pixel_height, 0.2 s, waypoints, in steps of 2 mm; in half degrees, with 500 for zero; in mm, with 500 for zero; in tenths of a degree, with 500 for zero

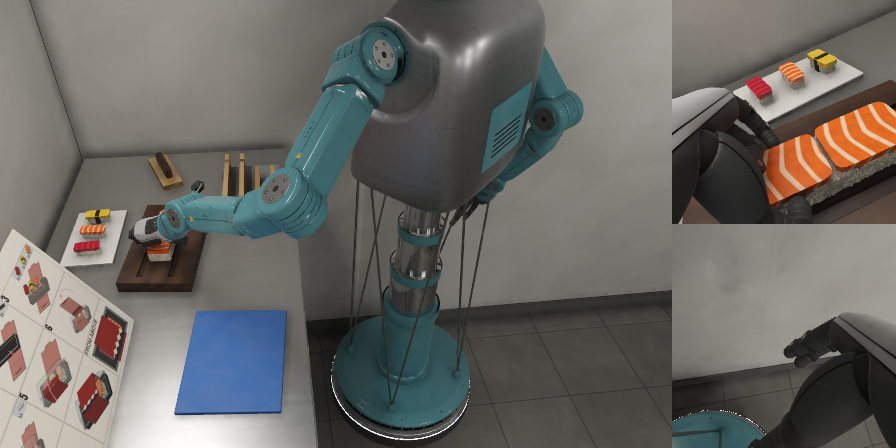R 388 1062 1324, -49 86 -13, 46 38 80, 96, tips 15 -12 123, 21 106 124, 4 106 125. L -388 843 952, -1 89 45, 100 0 1, 34, tips 16 -14 109, 15 -81 111, 6 -44 66. Base. Camera 1794, 1 64 77, 100 -1 0

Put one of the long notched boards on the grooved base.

Rt500500500i500500500 L160238481t500500500i500500500m500500506 B500500500
